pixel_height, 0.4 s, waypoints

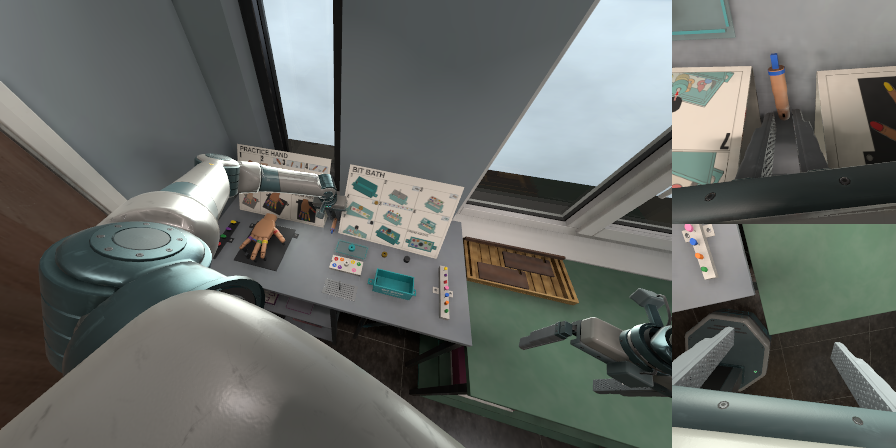R 487 571 58, 1 100 1, 82 0 -58, 128. L -5 788 649, 14 96 25, -97 9 21, 23. Base. Head 35 52. Camera 814, 0 79 61, 100 0 0

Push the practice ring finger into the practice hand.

R560363244 L334217019500500500500 B500500500
